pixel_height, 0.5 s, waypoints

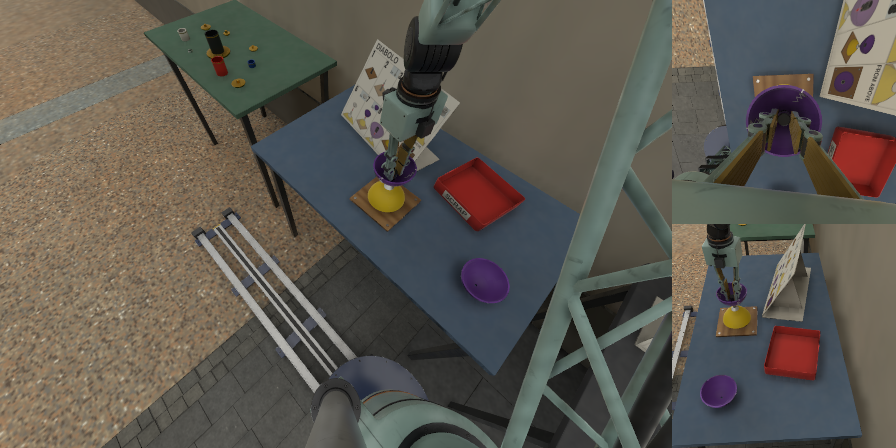R 174 592 514, 0 100 0, 84 0 54, 24. Camera 758, 0 88 48, 100 0 0

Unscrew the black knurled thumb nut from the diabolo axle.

R393168167500405500476
